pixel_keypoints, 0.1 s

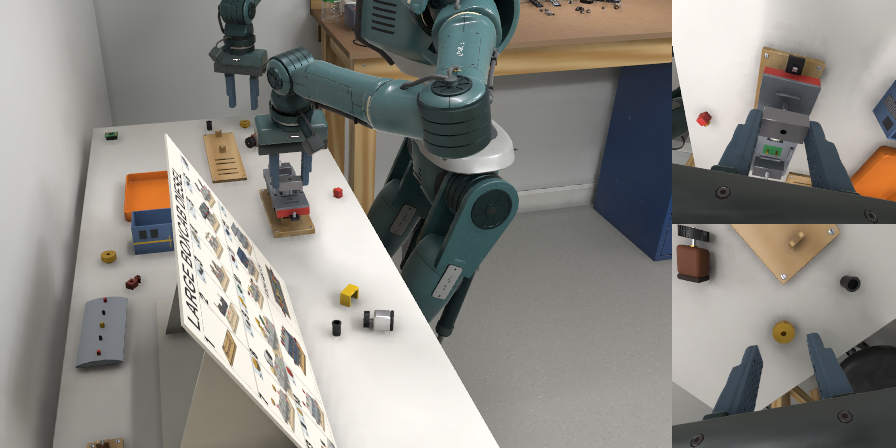R -209 -274 1648, 0 87 49, -97 -13 22, 42. L -78 -77 1228, -6 72 69, -97 11 -20, 40. Base. Camera 1485, 0 -87 -49

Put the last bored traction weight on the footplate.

L455350503439439504467434502 B500500500
